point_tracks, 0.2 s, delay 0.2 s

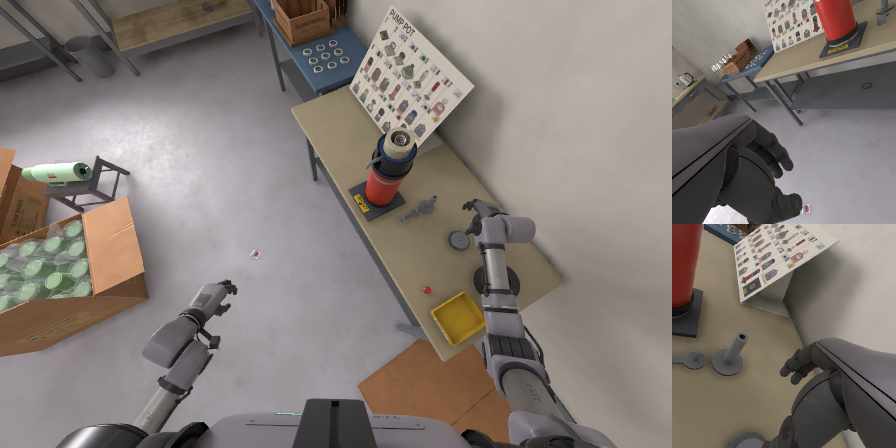R 485 -15 824, 0 35 94, 19 -92 34, 84, tips 15 -3 125, 25 96 125, 5 96 125, -11 40 66, -27 38 60. L -338 238 713, 0 34 94, -17 93 -34, 26, tips 15 -26 124, 22 -67 125, 5 -68 125, -11 -40 66, -27 -38 60. Base. Camera 924, 0 -35 -94
0: (487.8, 205.0, 0.712)
1: (467.0, 232.0, 0.807)
2: (466.7, 206.2, 0.842)
3: (0.015, -0.003, 0.125)
4: (0.025, 0.096, 0.125)
5: (0.005, 0.096, 0.125)
6: (-0.011, 0.040, 0.066)
7: (-0.027, 0.038, 0.060)
10: (208.7, 296.6, 0.600)
11: (226.3, 305.5, 0.705)
12: (231.1, 290.4, 0.721)
13: (0.015, -0.026, 0.124)
14: (0.022, -0.067, 0.125)
15: (0.005, -0.068, 0.125)
16: (-0.011, -0.040, 0.066)
17: (-0.027, -0.038, 0.060)
base: (0.000, 0.000, 0.000)

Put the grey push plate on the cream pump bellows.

0: (487.2, 223.8, 0.765)
1: (466.3, 246.7, 0.861)
2: (468.7, 222.3, 0.895)
4: (0.025, 0.097, 0.126)
5: (0.005, 0.097, 0.125)
10: (208.8, 296.5, 0.600)
11: (226.4, 305.5, 0.705)
12: (231.2, 290.4, 0.721)
13: (0.015, -0.027, 0.124)
14: (0.023, -0.067, 0.125)
